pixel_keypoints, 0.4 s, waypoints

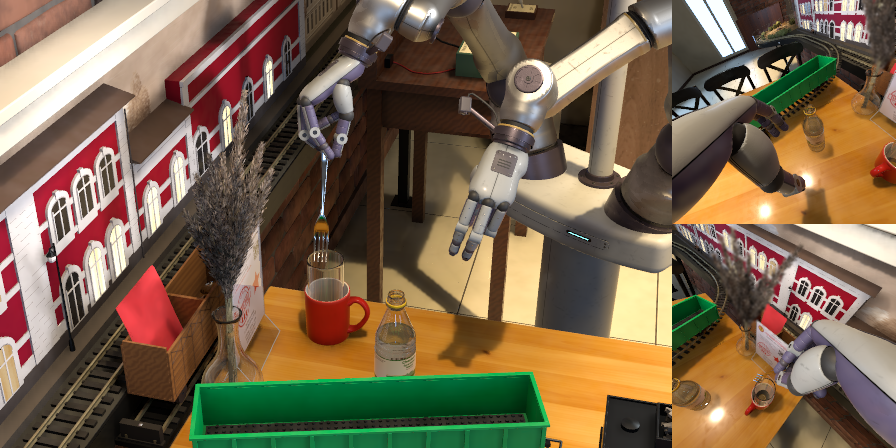R -5 -121 1655, 16 97 19, -98 17 -6, 0, tips 16 47 136, 23 59 138, 5 59 137, -11 28 78. L 202 15 1591, -26 80 54, 23 -49 84, 76, tips 16 -5 137, 27 -98 138, 6 -98 138, -11 -31 88. Camera 1834, -1 -86 -51

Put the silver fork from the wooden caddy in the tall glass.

R485279504t501501500i500498500m500500500r500500499 L653418500631490501623537499t500501500i500500500m500500500r500500500
